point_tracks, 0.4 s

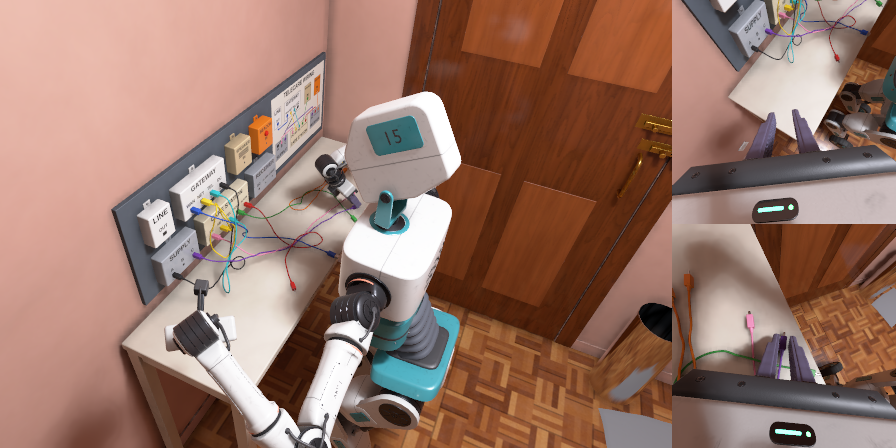R 73 -82 1749, 41 43 81, 58 56 -59, 18. L -287 243 1037, -19 23 95, 97 -12 23, 31. Base. Camera 1117, 6 -75 -66
0: (341.7, 185.5, 1.652)
1: (351.3, 198.6, 1.760)
2: (357.4, 204.0, 1.738)
10: (201.6, 332.3, 0.923)
11: (217.5, 330.5, 1.043)
12: (194.0, 334.4, 1.032)
base: (0.000, 0.000, 0.000)

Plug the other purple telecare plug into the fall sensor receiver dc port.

0: (341.5, 187.6, 1.659)
1: (351.0, 200.5, 1.767)
2: (357.1, 205.9, 1.745)
10: (201.6, 332.3, 0.923)
11: (217.5, 330.4, 1.043)
12: (194.0, 334.3, 1.031)
